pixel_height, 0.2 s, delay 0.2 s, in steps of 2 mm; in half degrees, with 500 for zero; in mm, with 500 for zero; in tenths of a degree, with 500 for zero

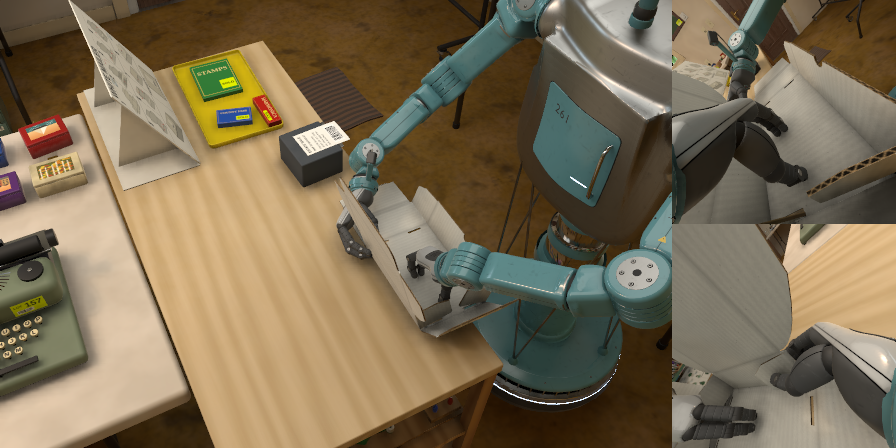R 68 1099 870, 50 20 -84, -84 37 -41, 8, tips 15 35 123, 21 57 124, 4 59 125. L 188 1122 791, -1 100 0, 51 0 -86, 65, tips 15 -7 124, 21 -86 125, 5 -88 125. Base. Camera 1899, 0 76 65, 100 1 0

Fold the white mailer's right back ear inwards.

R368240401503499502505t500498499i500502499m500504499 L430287384500500499503t500502500i500498500m500499500
